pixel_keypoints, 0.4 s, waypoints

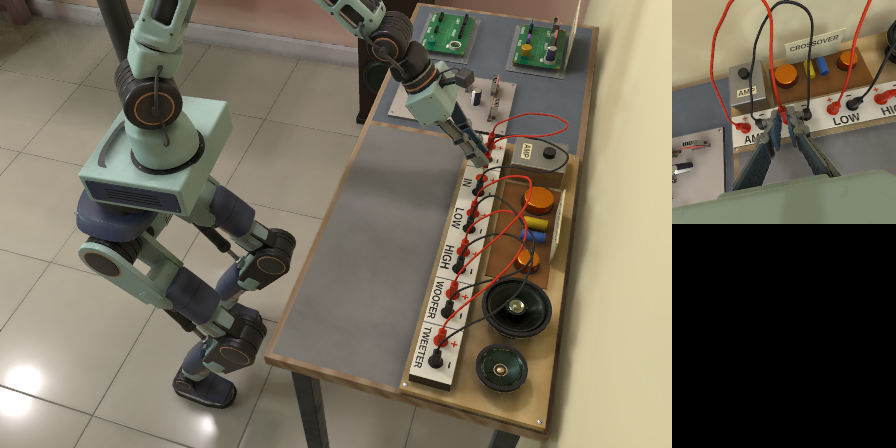R 265 -131 1198, 63 63 46, -29 73 -62, 11. Base. Camera 1801, -5 -63 -77

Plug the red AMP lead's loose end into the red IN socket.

R602330505641391500638403506
